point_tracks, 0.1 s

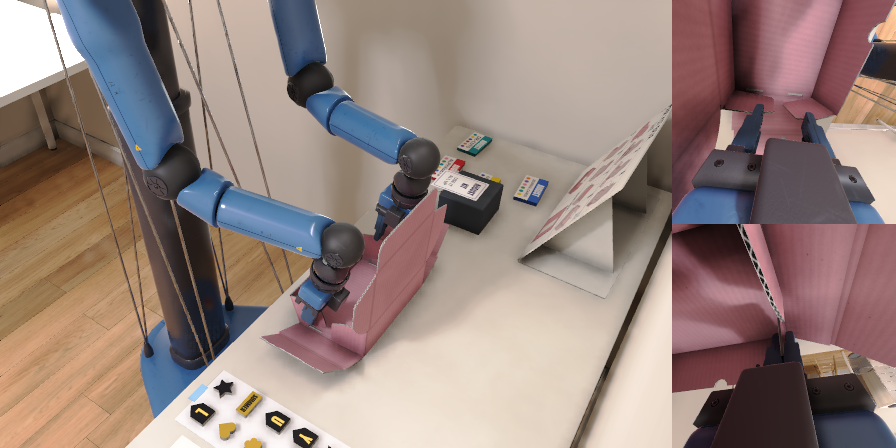R -48 172 1196, -26 62 74, -56 53 -63, 6. L 118 35 1294, -15 69 70, -81 -49 32, 56. Base. Camera 937, 0 -77 -64
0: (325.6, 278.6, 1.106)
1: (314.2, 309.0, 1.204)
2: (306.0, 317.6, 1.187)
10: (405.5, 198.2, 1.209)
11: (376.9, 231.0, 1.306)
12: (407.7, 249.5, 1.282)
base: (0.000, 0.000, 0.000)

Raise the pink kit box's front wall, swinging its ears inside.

0: (330.6, 286.4, 1.110)
1: (314.0, 314.0, 1.207)
2: (307.6, 320.6, 1.194)
10: (401.0, 198.8, 1.217)
11: (376.2, 234.3, 1.313)
12: (407.6, 251.1, 1.285)
